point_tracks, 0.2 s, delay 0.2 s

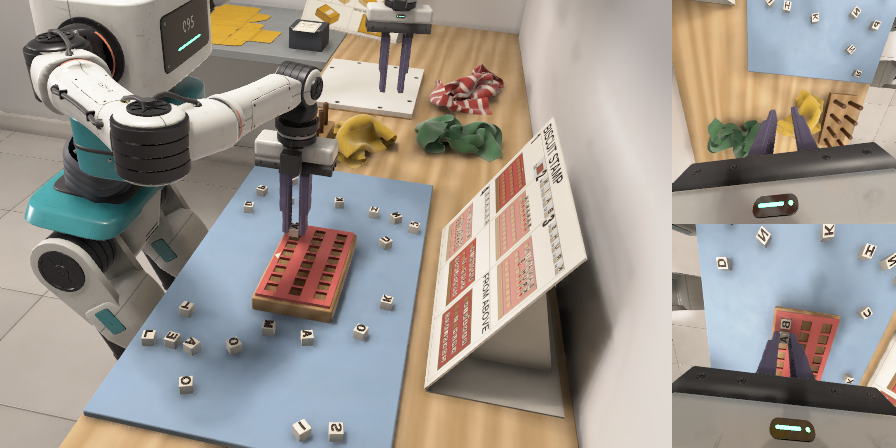R -72 2 1074, -5 84 54, 98 16 -15, 17. L 119 -296 1308, -5 84 55, -100 -2 -6, 27. Base. Camera 664, 5 -84 -55
0: (295.3, 163.5, 1.009)
1: (283.9, 222.7, 1.077)
2: (304.2, 226.0, 1.071)
10: (396.6, 28.1, 1.243)
11: (379.6, 84.3, 1.307)
12: (401.5, 85.1, 1.310)
base: (0.000, 0.000, 0.000)

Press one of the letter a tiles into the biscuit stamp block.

0: (294.8, 168.4, 1.014)
1: (288.1, 227.7, 1.081)
2: (299.1, 229.5, 1.078)
10: (396.5, 28.0, 1.243)
11: (379.6, 84.2, 1.307)
12: (401.4, 85.1, 1.310)
